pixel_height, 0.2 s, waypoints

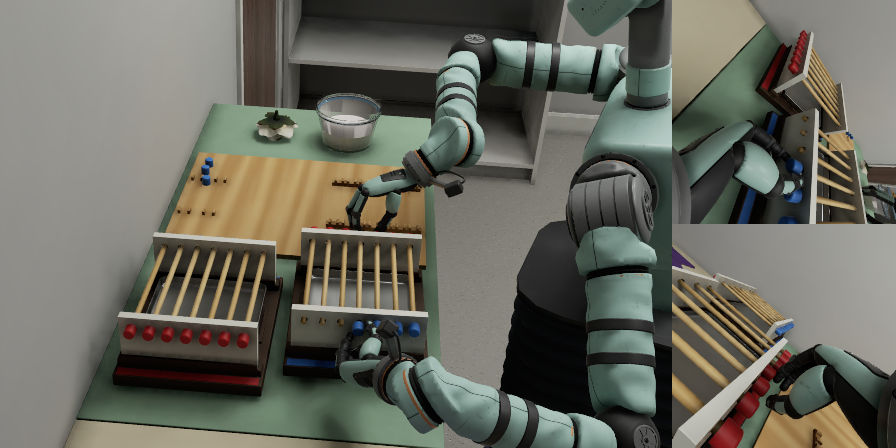R 87 801 1226, -23 96 -18, -97 -24 -2, 15, tips 13 26 105, 20 53 105, 6 53 105. L 67 806 968, 3 0 100, 74 -67 -2, 11, tips 13 -22 104, 13 -55 106, 6 -37 56. Base. Camera 890, 2 54 84, 100 -4 0

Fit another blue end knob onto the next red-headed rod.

R367229090500500500501i500500501m500500500 L357333085500500500499t500500500i500499500m500500501 B500500500
